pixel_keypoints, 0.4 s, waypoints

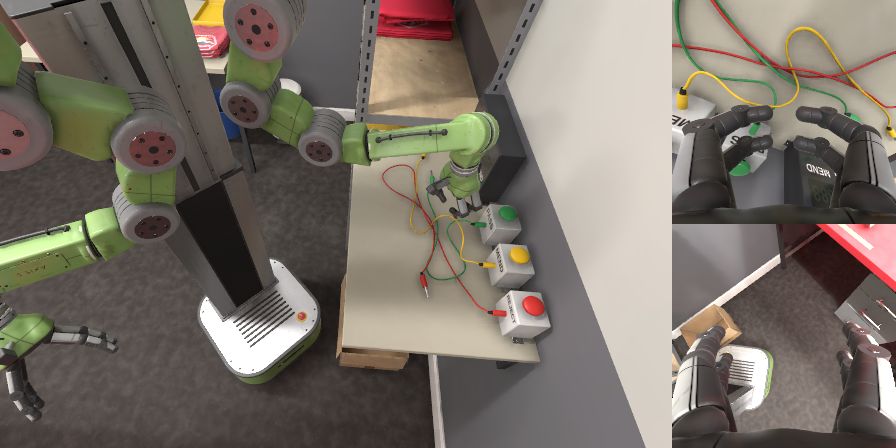R -495 285 627, 48 75 45, -65 65 -39, 126, tips 18 -74 147, 18 74 147, -18 74 147, -18 -74 147. L 307 -52 867, 15 50 85, -42 -75 51, 22, tips 18 19 131, 18 -19 130, -18 -20 131, -18 19 130. Base. Camera 776, 2 -57 -82

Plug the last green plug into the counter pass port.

R182667500275678500201773500 L611397561601433552611440562t500500500i500500501m500499500r500500500 B500500500
